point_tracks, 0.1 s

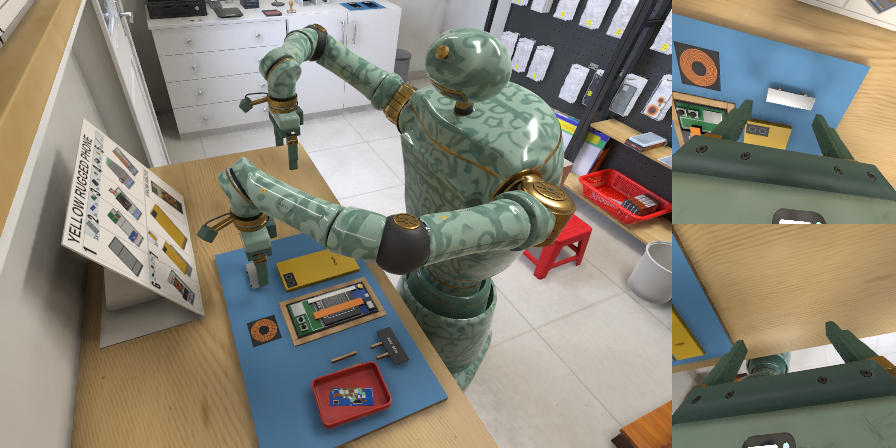R -128 -183 974, -3 74 67, -38 -63 68, 110. L -166 85 806, -3 74 67, -38 -63 68, 84. Base. Camera 667, 3 -74 -67
0: (282.0, 107.2, 0.894)
1: (292.9, 164.9, 0.930)
2: (278.0, 139.5, 1.018)
10: (249.7, 220.6, 0.725)
11: (251.2, 246.6, 0.841)
12: (262.8, 281.0, 0.770)
base: (0.000, 0.000, 0.000)

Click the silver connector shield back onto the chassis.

0: (282.1, 107.3, 0.893)
1: (293.0, 165.0, 0.929)
2: (278.1, 139.6, 1.018)
10: (244.9, 222.3, 0.733)
11: (246.4, 247.8, 0.848)
12: (257.5, 282.1, 0.778)
